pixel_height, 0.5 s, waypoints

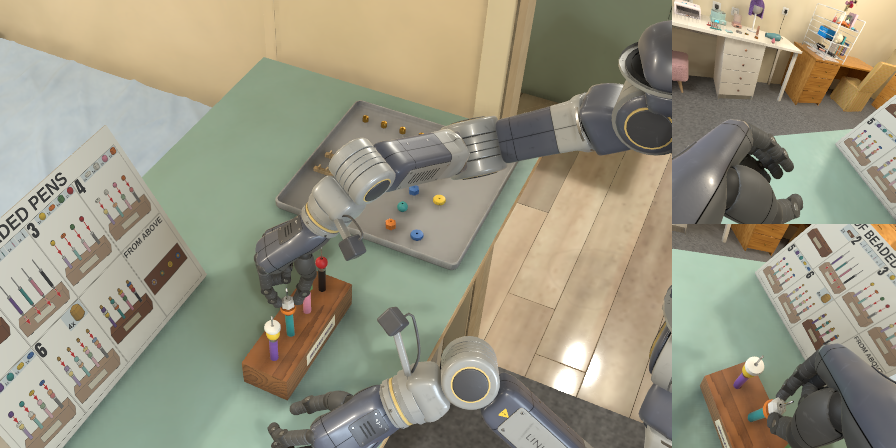R -71 985 857, 3 100 -3, -99 3 -13, 4, tips 15 33 124, 15 61 126, 7 44 67, -10 41 60, -22 40 54. L -59 952 628, -68 57 46, 56 0 83, 25, tips 15 -27 124, 21 -66 125, 4 -67 125, -12 -67 122, -27 -69 109. Base. Camera 1111, 0 70 72, 100 0 0

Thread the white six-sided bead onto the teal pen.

R287297126500500500510t500491500i499509500m500500502r500500502l501500501 L288420160500500500501t500500500i500499500m500500500r500500500l500500500 B500500500
